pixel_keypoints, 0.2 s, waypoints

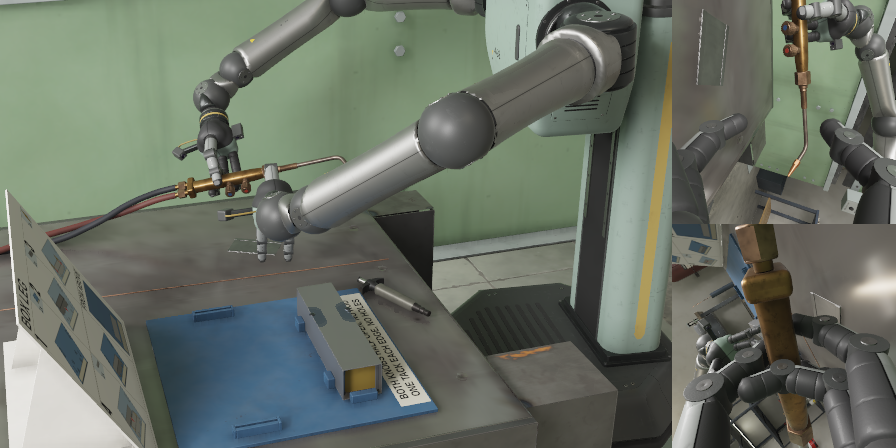R -224 -80 1998, 15 78 -60, 30 55 78, 0, tips 0 -16 147, 23 12 146, 0 -20 106, -23 17 148. L -114 -43 1814, -12 -13 98, -5 -99 -14, 59, tips 0 39 145, 23 -100 132, 0 -38 146, -23 -102 130. Base. Camera 1330, -1 -91 -42

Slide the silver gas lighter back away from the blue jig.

R375368500378438506382444507t500521491i500491496m500493500r500485493 L447469494437431496449501494t500500500i500496496m500500501r500499500 B500500500
